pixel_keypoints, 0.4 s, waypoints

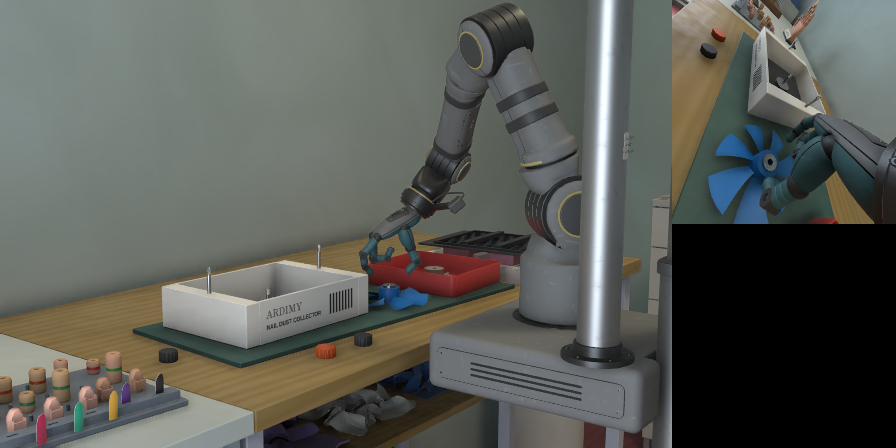R 91 84 1575, 0 99 16, -98 3 -21, 37, tips 13 5 95, 13 73 96, 6 36 61. Base. Camera 385, -1 -99 -15

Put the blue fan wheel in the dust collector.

R553464500569567500534569500t501499502i500503503m500500501
